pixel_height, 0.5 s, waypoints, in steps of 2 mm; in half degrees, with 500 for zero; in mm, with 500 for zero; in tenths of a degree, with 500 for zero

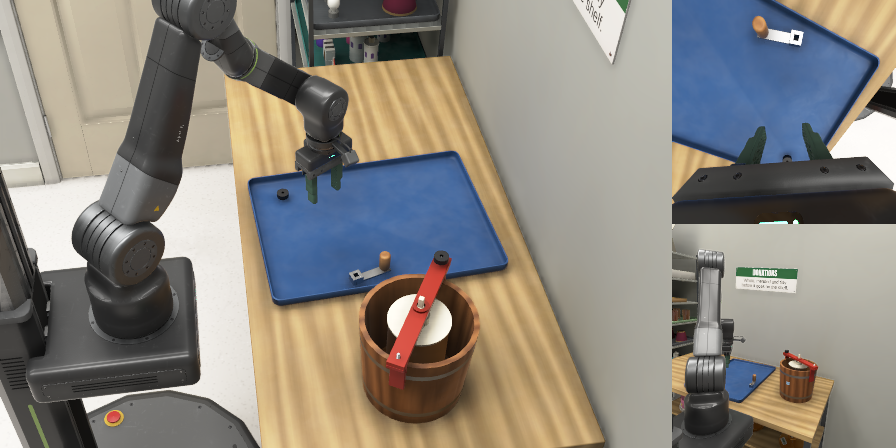R -14 1271 1357, 1 100 -1, -75 0 -66, 51. Base. Camera 2204, 1 71 70, 100 -1 0

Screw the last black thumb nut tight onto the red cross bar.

R290180436501427501502 B500500500
